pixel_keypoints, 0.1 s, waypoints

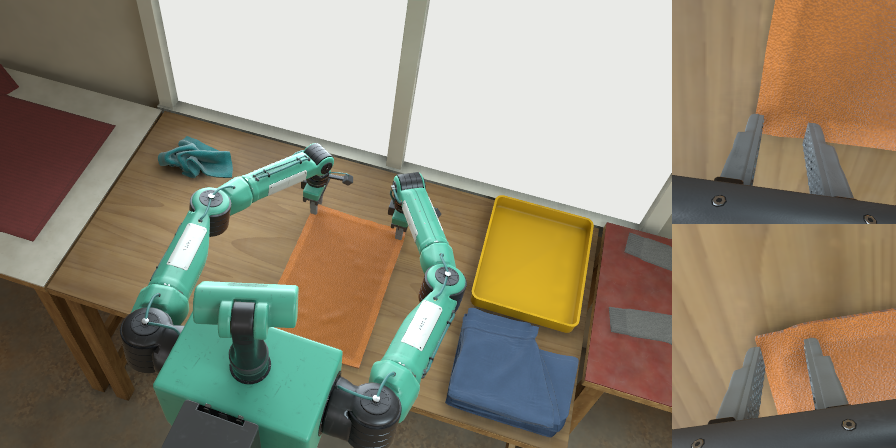R 193 20 2162, -4 59 80, -33 75 -57, 32. L -59 -56 2207, -4 59 80, -34 75 -57, 32. Base. Camera 1780, 3 -59 -81

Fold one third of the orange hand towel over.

R568475505566501504561521504 L480437504477483504483464504 B500499500
